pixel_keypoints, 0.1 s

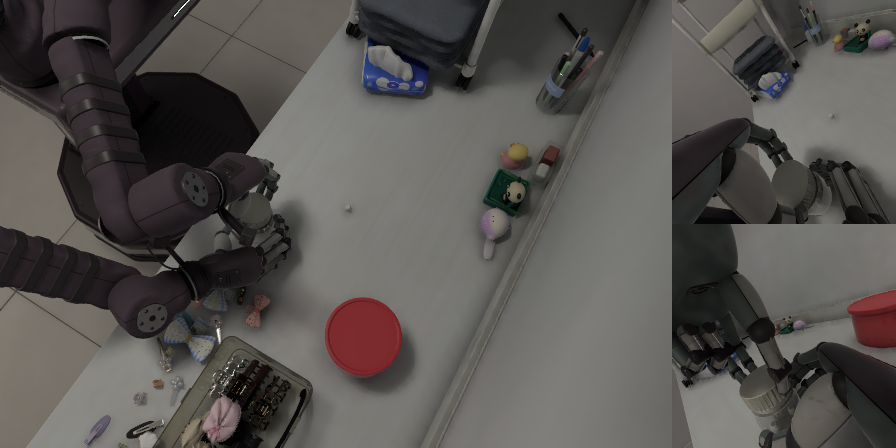R -140 -7 940, 20 -60 77, 98 13 -15, 55, tips 15 6 140, 21 76 141, 4 76 141, -13 72 136, -27 71 121. L -139 -27 896, -2 37 93, -50 80 -33, 51, tips 15 -8 140, 24 -74 141, 6 -75 141, -10 -36 58, -23 -36 52. Camera 913, 2 -38 -93

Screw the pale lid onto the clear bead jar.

R398560501405490499437496502t499516498i499489498m500493499r500497499l500500500 L407428505407497507426457502t499485498i499510498m501509498r500501500l500501500
